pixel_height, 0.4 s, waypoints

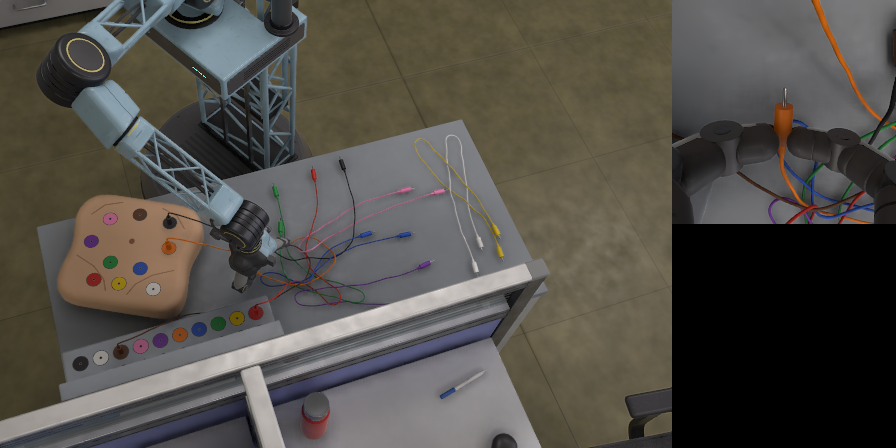R -91 1767 822, 4 100 7, 47 -8 88, 4, tips 0 -16 158, 30 111 168, 0 12 160, -30 105 172. Base. Camera 1811, 5 88 48, 100 -6 0

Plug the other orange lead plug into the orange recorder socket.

R254270048500500500496t500512493i500490506m500481488r500493503 B500500500
